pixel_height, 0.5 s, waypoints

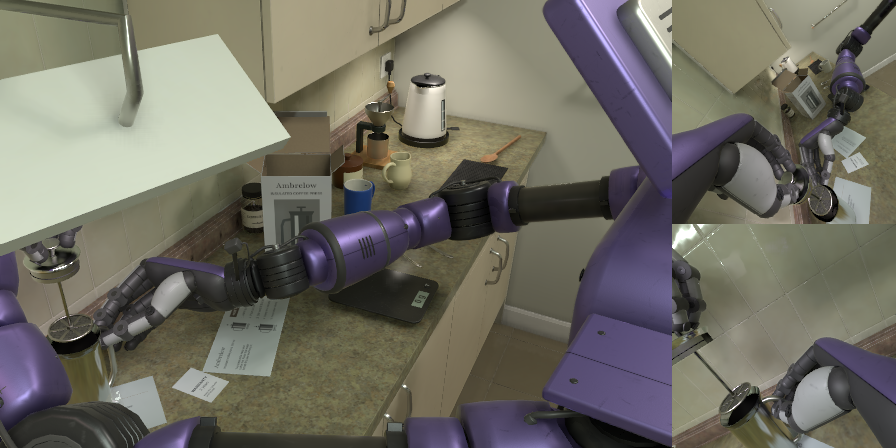R -407 743 882, -70 38 -60, -66 -3 75, 0, tips 27 70 217, 38 92 220, 7 99 218, -22 93 212, -48 95 191. L -433 506 815, -2 100 6, -27 5 -96, 21, tips 26 -58 217, 41 -104 219, 10 -105 219, -18 -75 98, -39 -73 89. Camera 875, 0 50 86, 100 -1 0

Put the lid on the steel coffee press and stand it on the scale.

R105332133499500500500t504525491i497482493m500494497r501497499 L055270314500500499485t503474492i497515495m500512495r499500500l501500500
